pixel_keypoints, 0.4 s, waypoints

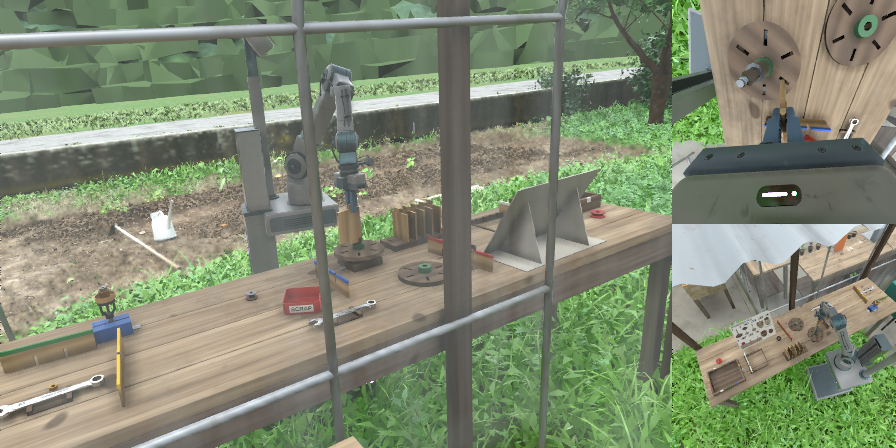R 54 -52 1650, 9 95 29, 64 17 -75, 7. Base. Camera 1464, -9 -95 -29

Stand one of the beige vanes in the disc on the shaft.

R501434527503484525506485529 B500500500
